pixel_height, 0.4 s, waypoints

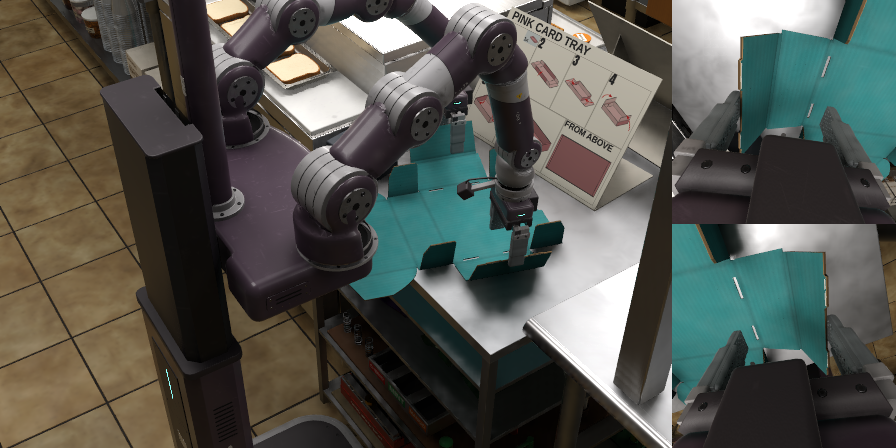R 276 1192 1362, -1 100 4, 21 4 -98, 94. L 200 1191 1718, 2 100 -4, 22 -5 -97, 94. Base. Camera 1287, -3 64 77, 100 4 0

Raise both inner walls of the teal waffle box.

R501219120501500500500 L453133121500500500500 B500500500
